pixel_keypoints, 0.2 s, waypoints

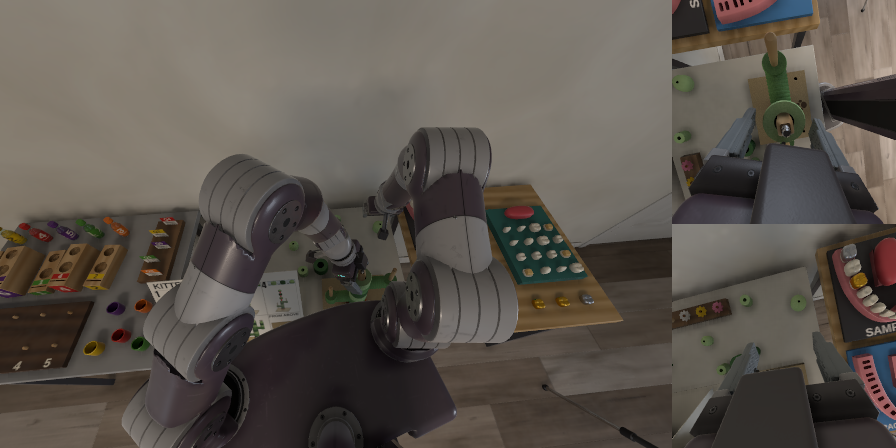R 138 -38 816, 0 15 99, 100 -4 1, 78. L 66 145 703, 38 57 73, -26 82 -50, 78. Base. Head -20 57. Camera 945, 0 -55 -84

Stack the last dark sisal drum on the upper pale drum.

R545473516522490508551483517 L498537460512595465518544469 B500500500
